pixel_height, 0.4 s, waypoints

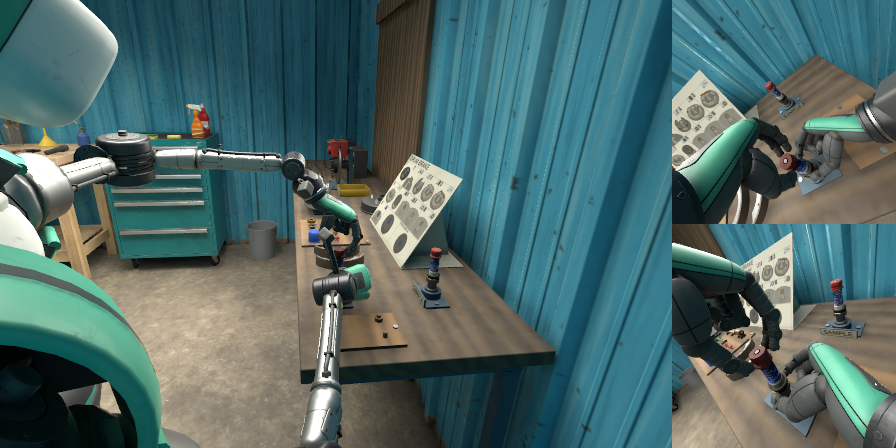R 16 417 752, -39 53 76, 89 0 46, 14, tips 16 27 124, 16 67 125, 6 45 63, -10 43 56, -22 42 50. L 15 343 757, -1 100 0, -99 -1 -14, 28, tips 15 -25 124, 24 -68 125, 6 -68 125, -10 -42 57, -22 -41 52. Camera 475, 1 35 94, 100 -2 0

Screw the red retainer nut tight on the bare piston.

R338277058501501500486t501520494i503479494m500500500r500499500l501500500 L339248132500418500502t500500500i500499501m501498500r500501507l501503505
